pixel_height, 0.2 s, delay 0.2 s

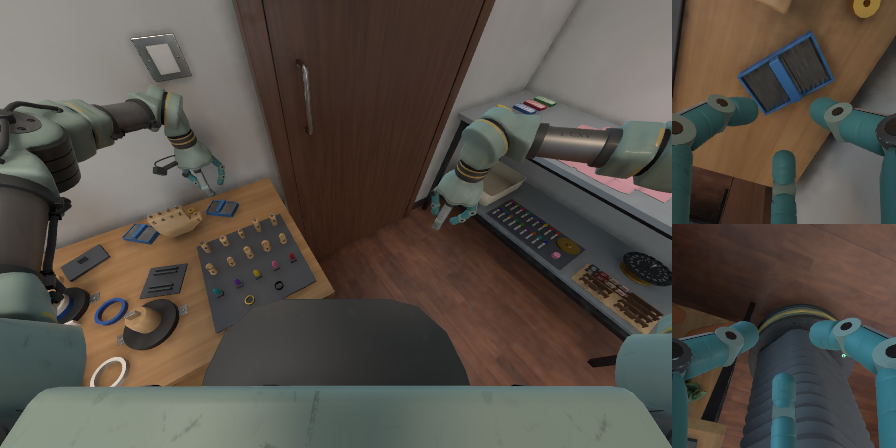R 283 460 376, 0 100 0, 34 0 -94, 41, tips 0 -28 147, 25 14 147, -25 14 147. L -390 479 522, 0 100 0, -99 0 13, 42, tips 0 29 147, 25 -14 147, -25 -15 147. Base. Head 0 52. Camera 591, 0 79 61, 100 0 0

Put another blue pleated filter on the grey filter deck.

R442217131500500500499t500499500i500500500m500500500 L213190091500500500499t500500500i500500500m500500500 B500500500
